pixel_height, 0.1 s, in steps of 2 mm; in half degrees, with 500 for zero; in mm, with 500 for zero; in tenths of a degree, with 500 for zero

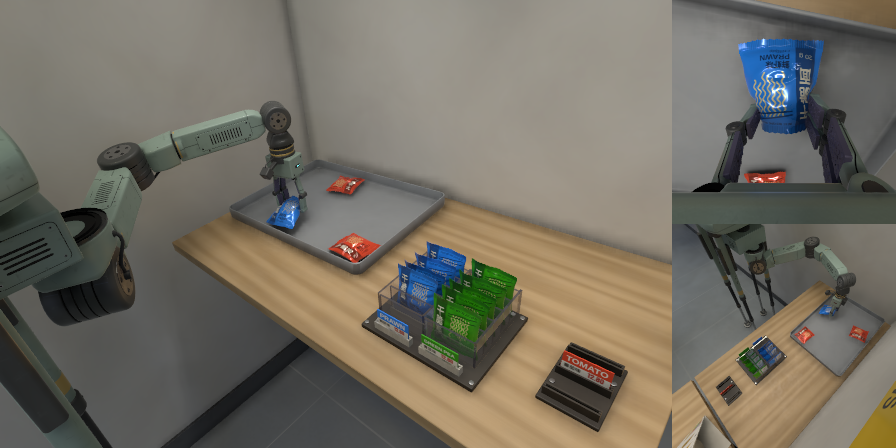R -189 567 1044, 1 100 0, -83 1 56, 57. Base. Camera 1438, -7 53 85, 99 12 0

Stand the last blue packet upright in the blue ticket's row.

R291196447500500500499 B500500500
